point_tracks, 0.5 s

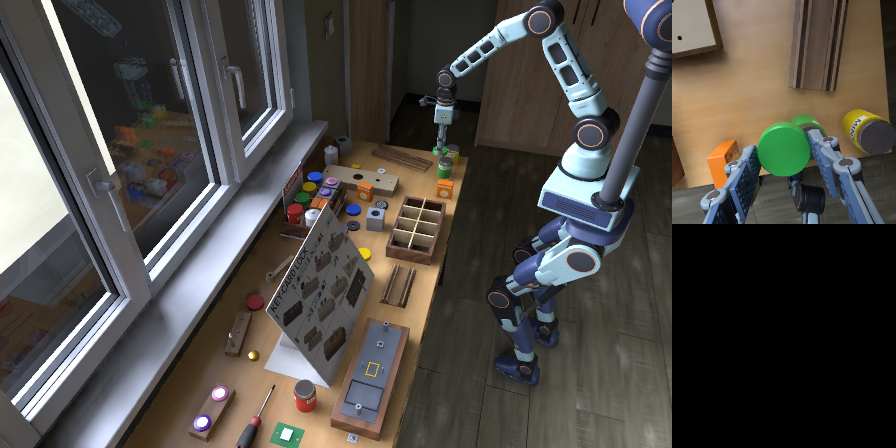R 390 -288 1925, 4 75 66, 25 -64 72, 53. Base. Camera 1214, -3 -75 -66
0: (442.9, 117.1, 1.846)
1: (438.6, 151.0, 1.898)
2: (440.7, 140.4, 1.951)
base: (0.000, 0.000, 0.000)

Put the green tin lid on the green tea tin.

0: (448.2, 114.3, 1.866)
1: (444.0, 147.2, 1.922)
2: (445.4, 138.1, 1.968)
